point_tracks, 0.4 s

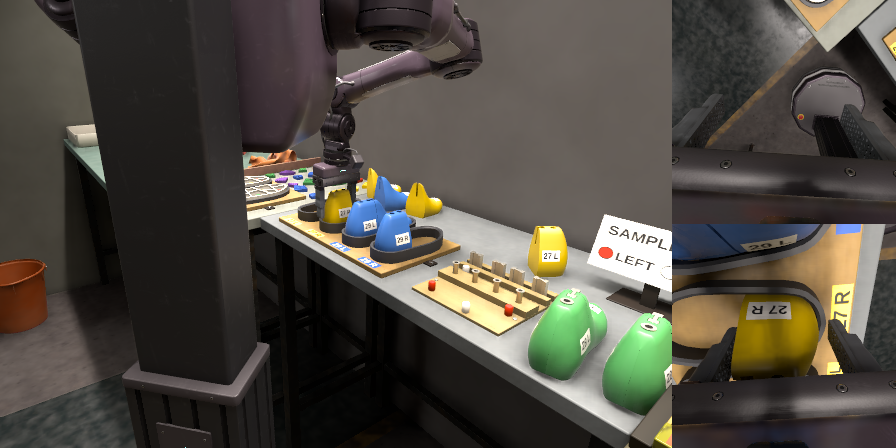R -1 -37 1142, -2 92 39, -81 21 -55, 81. L -397 -317 1137, 0 94 35, 97 8 -22, 110. Base. Camera 430, 0 -94 -35
0: (335.9, 161.8, 1.095)
1: (350.6, 204.5, 1.170)
2: (318.2, 212.3, 1.114)
10: (169.8, 44.7, 1.095)
11: (199.6, 96.7, 1.123)
12: (153.0, 95.8, 1.151)
base: (0.000, 0.000, 0.000)

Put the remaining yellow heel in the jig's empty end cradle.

0: (334.8, 133.5, 1.075)
1: (350.8, 179.1, 1.146)
2: (317.7, 185.8, 1.091)
10: (169.7, 44.7, 1.095)
11: (199.6, 96.7, 1.123)
12: (153.0, 95.8, 1.151)
